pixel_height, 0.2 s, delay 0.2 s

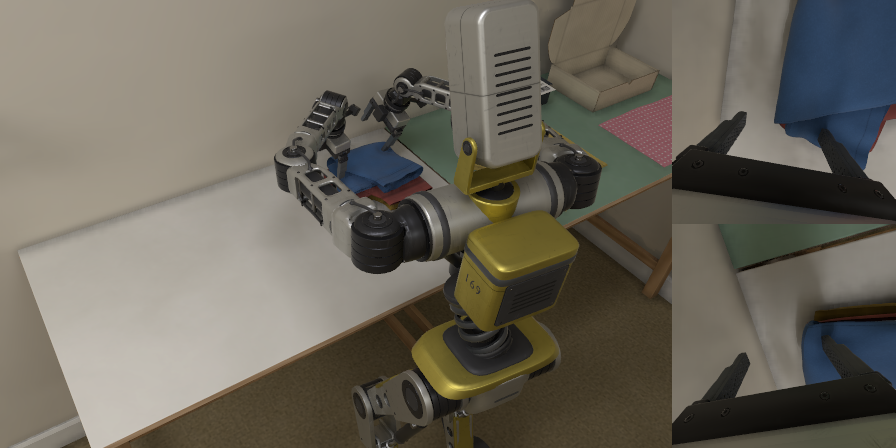R 152 1025 1517, -32 91 25, 52 39 -76, 100. L 23 1033 1388, -1 97 24, 55 20 -81, 100. Base. Camera 1100, 3 67 74, 100 -4 0

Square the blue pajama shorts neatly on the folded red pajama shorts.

R375127089498501499494 L329159067 B500500500
